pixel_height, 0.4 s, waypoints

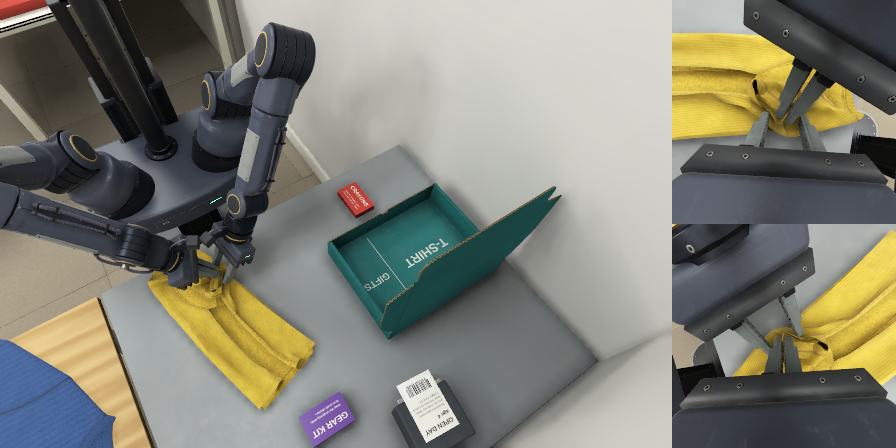R -289 937 423, 51 85 13, 23 1 -97, 3. L -275 950 430, -39 85 -36, -67 0 74, 42. Base. Camera 985, 0 86 51, 100 0 0

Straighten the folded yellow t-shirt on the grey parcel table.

R213271047500500500499 L221274021 B500500500
